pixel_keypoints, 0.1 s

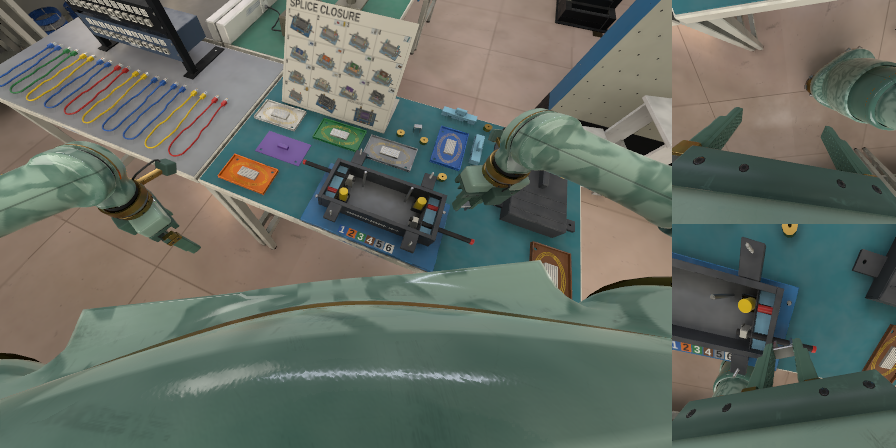R 306 -48 534, -1 39 92, 100 -6 3, 25. L -354 14 505, 1 40 92, 72 63 -28, 110. Base. Camera 613, 0 -40 -92

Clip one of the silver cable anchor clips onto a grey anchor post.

R647424501612470500620467502 L299470500
